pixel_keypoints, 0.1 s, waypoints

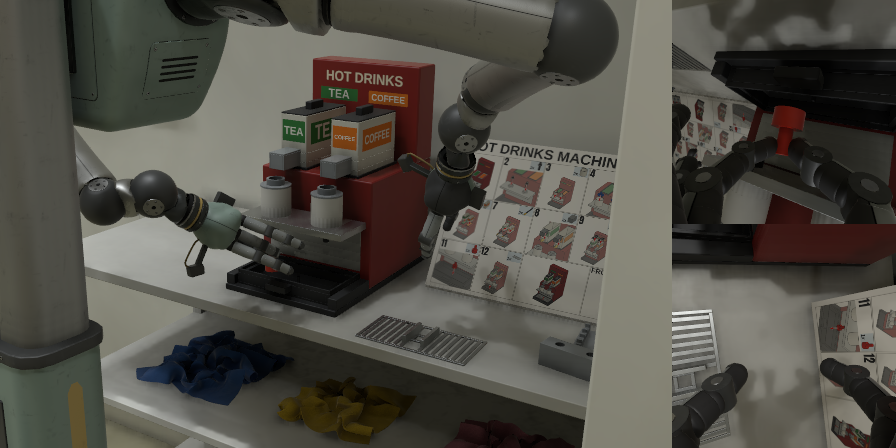R 172 20 1364, -7 69 72, 53 -58 62, 57, tips 0 -38 145, 23 103 129, 0 36 147, -23 102 129. L -118 48 1421, 75 41 52, -55 -7 83, 5, tips 0 12 144, 23 -78 144, 0 -11 146, -23 -78 145. Base. Camera 576, 2 -95 -30

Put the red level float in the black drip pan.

R613439500589539499611496501t500499500i500500500m500500500r500500500 L383501504436542502442544505t500479489i500500500m500532481r500500500 B500499500
